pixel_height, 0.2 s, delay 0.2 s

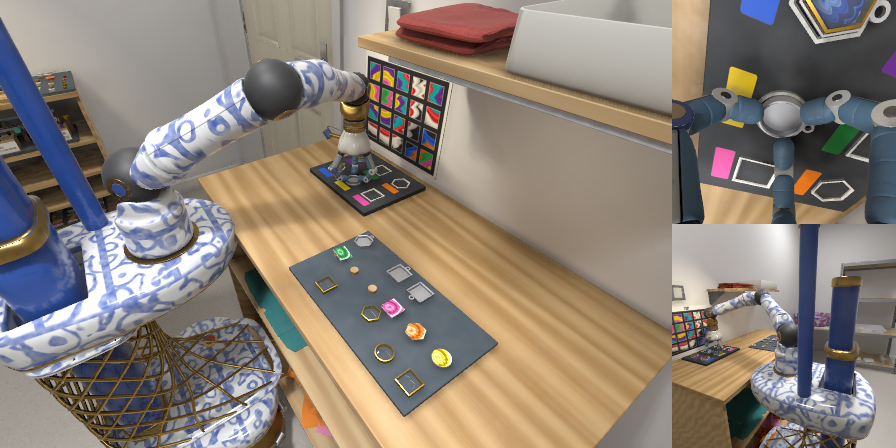R 41 535 872, 0 100 -2, 92 1 40, 32, tips 0 -26 132, 20 11 132, -21 12 133. Base. Camera 556, -1 63 78, 100 2 0

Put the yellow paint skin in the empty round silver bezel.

R353178021500500500512t500496500i507504500m494503500
